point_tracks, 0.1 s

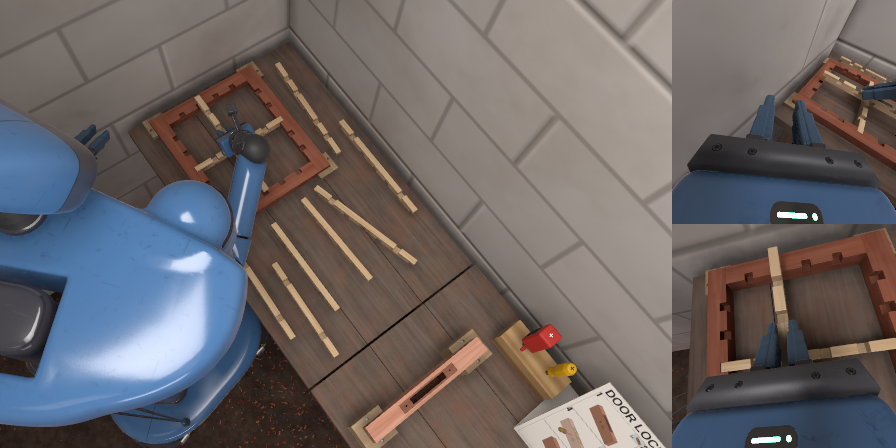R -307 -251 1573, -48 -31 82, 80 -54 27, 15. L -606 -229 1453, 33 -67 66, 92 39 -6, 28. Base. Camera 1482, 9 -34 -94
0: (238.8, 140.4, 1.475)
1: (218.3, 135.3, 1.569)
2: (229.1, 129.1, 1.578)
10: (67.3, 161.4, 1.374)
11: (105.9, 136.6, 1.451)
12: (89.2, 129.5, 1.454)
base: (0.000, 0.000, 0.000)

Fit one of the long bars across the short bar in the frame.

0: (238.1, 141.6, 1.482)
1: (220.0, 135.2, 1.577)
2: (226.3, 131.6, 1.583)
10: (67.3, 161.3, 1.373)
11: (105.9, 136.6, 1.451)
12: (89.2, 129.5, 1.454)
